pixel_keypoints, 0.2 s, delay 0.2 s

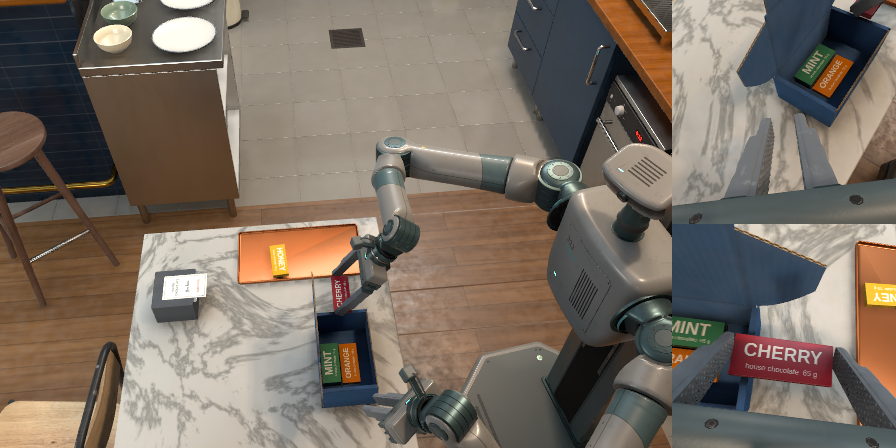R 9 172 1600, -55 58 60, -7 -75 66, 109. L 80 379 1309, -46 18 87, 68 -56 48, 24. Base. Camera 1439, -1 -66 -75

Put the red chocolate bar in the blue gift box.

R539623446513693449508628448 L569775500 B500500500
